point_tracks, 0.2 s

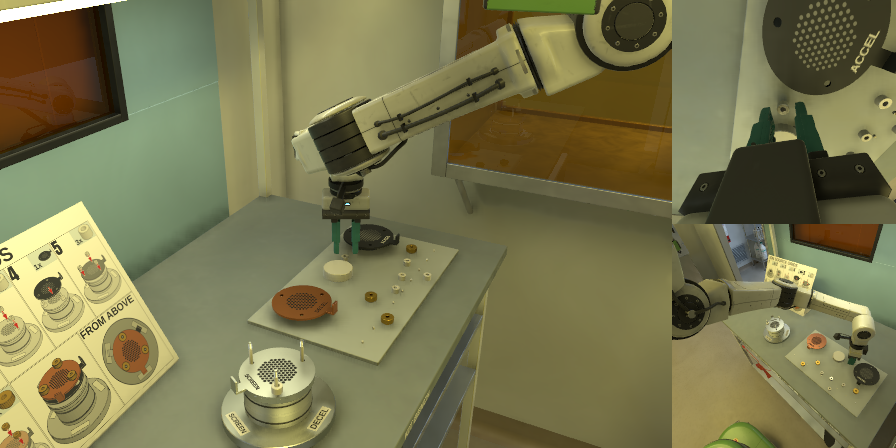R 21 46 1338, 1 89 45, 100 0 -1, 28. Base. Camera 688, 0 -89 -45
0: (344.9, 192.1, 1.284)
1: (333.5, 244.9, 1.338)
2: (356.3, 244.9, 1.337)
base: (0.000, 0.000, 0.000)

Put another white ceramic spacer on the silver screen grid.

0: (345.0, 193.2, 1.284)
1: (333.2, 245.8, 1.338)
2: (356.1, 245.9, 1.338)
